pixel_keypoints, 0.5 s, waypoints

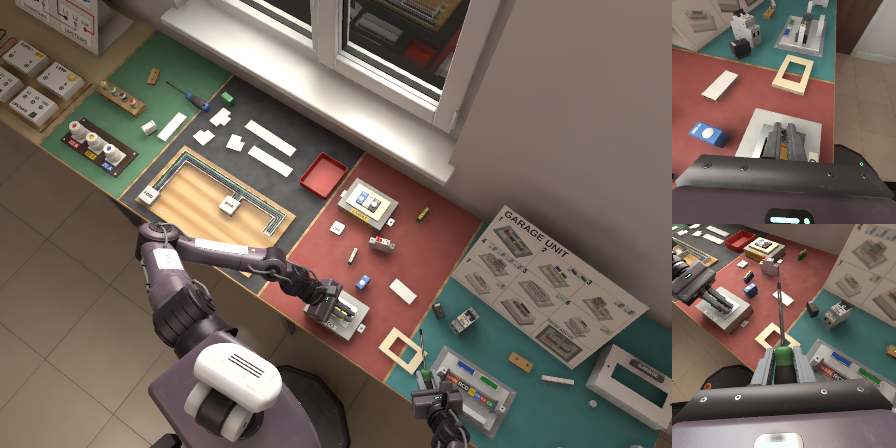R 225 379 1297, -8 -38 92, 99 -10 5, 26. L 35 258 1465, 69 53 49, -40 85 -35, 8. Base. Camera 1508, 1 -38 -92

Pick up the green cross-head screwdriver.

R601775499585724500593723499 L482606499509646497514624501 B500500500
